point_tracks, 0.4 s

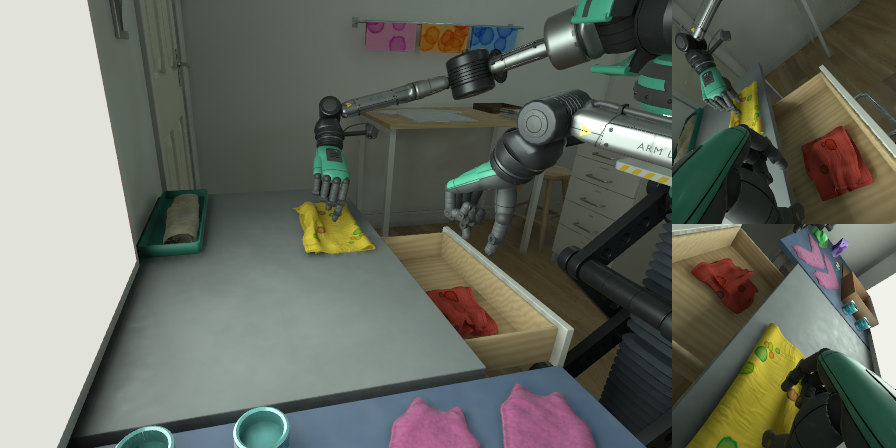R -9 -31 909, -17 92 36, 22 39 -89, 30, tips 15 16 124, 15 78 125, 6 44 74, -10 40 66, -22 39 59. L 216 22 620, -2 92 39, 33 37 -87, 26, tips 15 -19 124, 15 -75 126, 7 -43 74, -10 -40 66, -22 -39 60. Base. Camera 1089, 2 -92 -39
0: (340.5, 156.2, 0.866)
1: (328.7, 205.2, 0.931)
2: (333.6, 213.3, 0.886)
3: (0.015, 0.016, 0.124)
4: (0.015, 0.078, 0.125)
5: (0.006, 0.044, 0.074)
6: (-0.010, 0.040, 0.066)
7: (-0.022, 0.039, 0.059)
10: (490.9, 159.6, 0.573)
11: (487.5, 243.8, 0.600)
12: (468.3, 231.7, 0.640)
13: (0.015, -0.019, 0.124)
14: (0.015, -0.075, 0.126)
15: (0.007, -0.043, 0.074)
16: (-0.010, -0.040, 0.066)
17: (-0.022, -0.039, 0.060)
base: (0.000, 0.000, 0.000)

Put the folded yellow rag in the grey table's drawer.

0: (340.1, 163.7, 0.869)
1: (328.4, 211.9, 0.934)
2: (333.2, 220.4, 0.889)
3: (0.015, 0.015, 0.124)
7: (-0.021, 0.040, 0.059)
10: (490.9, 159.6, 0.573)
11: (487.6, 243.8, 0.600)
12: (468.3, 231.6, 0.640)
13: (0.015, -0.018, 0.124)
17: (-0.021, -0.039, 0.060)
